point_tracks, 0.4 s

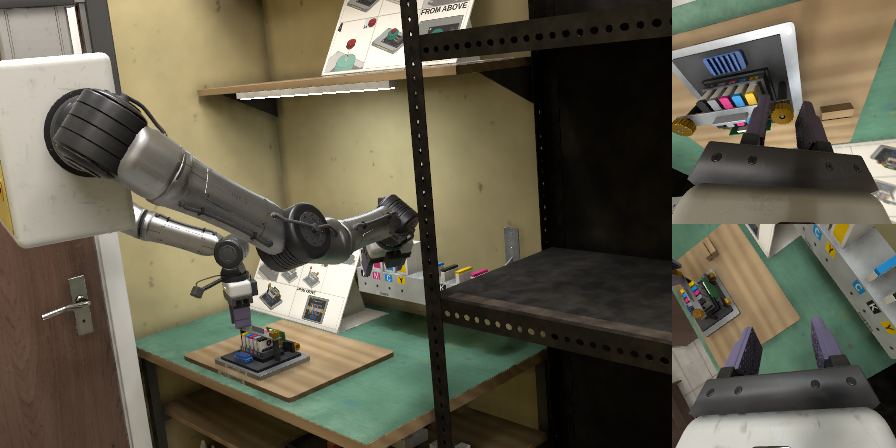R 102 88 1721, -12 58 81, 95 -16 25, 62. L -231 233 1887, 10 98 20, -34 -15 93, 34. Base. Camera 678, -10 -98 -20
0: (390.4, 231.7, 1.625)
1: (363.4, 265.8, 1.711)
2: (398.1, 259.6, 1.732)
10: (233.7, 271.4, 1.863)
11: (237.5, 316.0, 1.912)
12: (242.4, 321.9, 1.862)
base: (0.000, 0.000, 0.000)

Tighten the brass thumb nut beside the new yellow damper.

0: (390.5, 231.7, 1.625)
1: (363.5, 265.7, 1.711)
2: (398.2, 259.5, 1.732)
10: (234.2, 271.2, 1.863)
11: (235.1, 316.6, 1.908)
12: (246.0, 321.0, 1.864)
base: (0.000, 0.000, -0.001)
